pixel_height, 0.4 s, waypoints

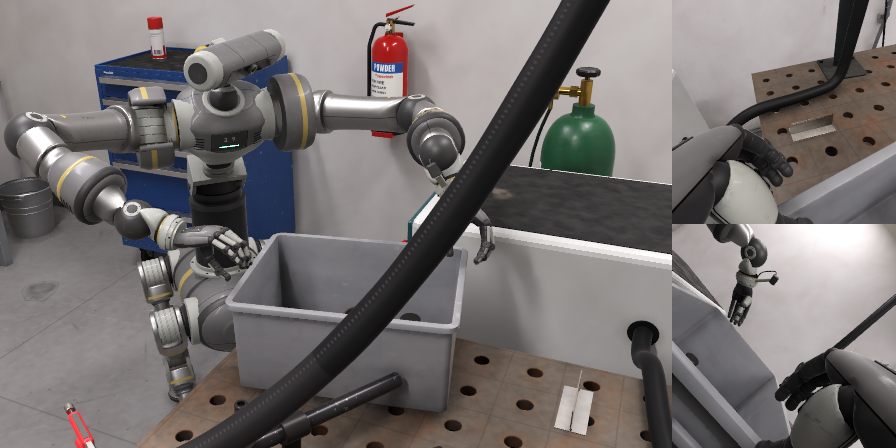R -190 576 1092, 58 78 -24, 79 -61 -9, 36, tips 13 15 105, 18 64 106, 3 64 105, -10 64 102, -23 69 92. L 228 583 1141, -28 85 -44, -94 -15 30, 37, tips 13 -14 105, 18 -64 106, 4 -64 105, -10 -64 102, -23 -66 92. Camera 784, -1 41 91, 100 2 0

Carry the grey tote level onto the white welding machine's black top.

R241287168500500500486t500506500i500490500m500492500r500492500l500494499 L461272162500500500485t500493500i500510500m500508500r500508500l500508500
